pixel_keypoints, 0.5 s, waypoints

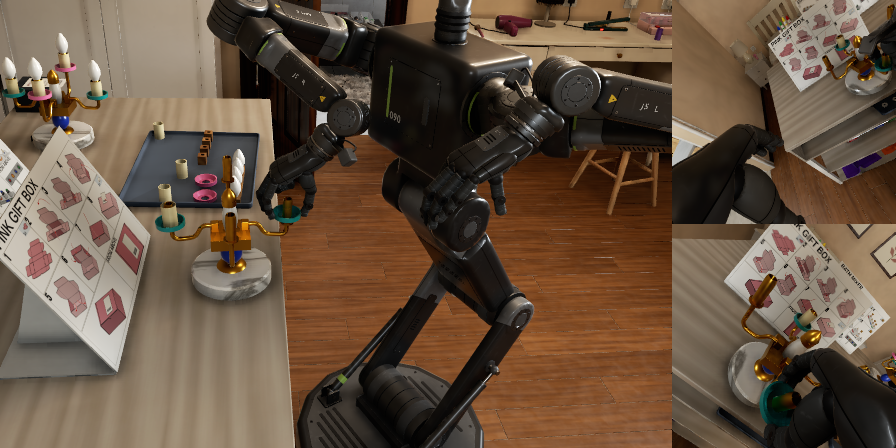R -95 -25 1253, -10 82 57, -98 1 -19, 49, tips 14 15 124, 23 78 125, 6 79 126, -10 43 56, -22 42 51. L 189 -20 946, -6 85 52, 97 -7 22, 96, tips 15 12 123, 21 -106 124, 4 -106 125, -13 -107 122, -28 -104 102. Base. Camera 1652, 5 -85 -52

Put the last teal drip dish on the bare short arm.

R455405504464485503437485505t500502499i500498500m500498499r500499500l501500500 L640367500662475500590483500 B500500500
